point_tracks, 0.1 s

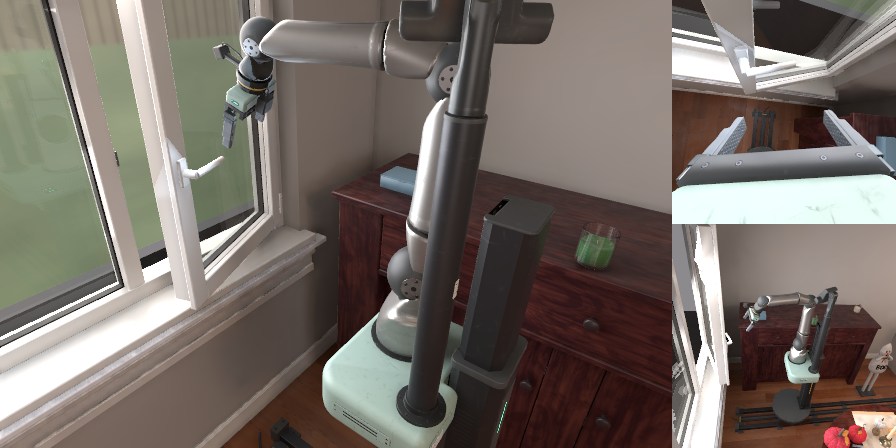R -204 -214 959, -30 56 78, 46 -63 63, 110. Base. Camera 1559, 1 -88 -47
0: (251.7, 84.0, 0.866)
1: (225.6, 142.0, 0.918)
2: (260.3, 113.8, 1.000)
base: (0.000, 0.000, 0.000)

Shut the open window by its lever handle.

0: (254.7, 92.3, 0.910)
1: (229.5, 144.0, 0.975)
2: (255.9, 108.5, 1.044)
